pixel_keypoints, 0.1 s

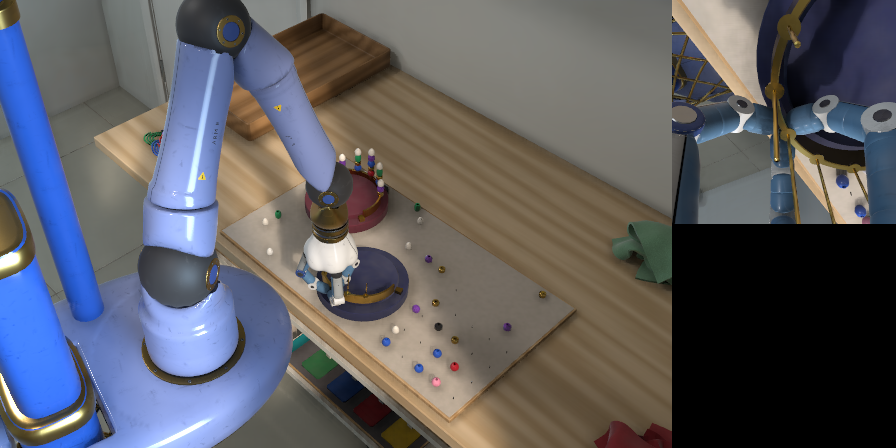R -8 121 1480, 1 73 69, 96 18 -21, 6, tips 0 -11 132, 9 5 132, -10 5 132. Base. Camera 1141, -1 -73 -68

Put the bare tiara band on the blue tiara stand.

R496534502492604501503607502t500501499i496498497m501500500
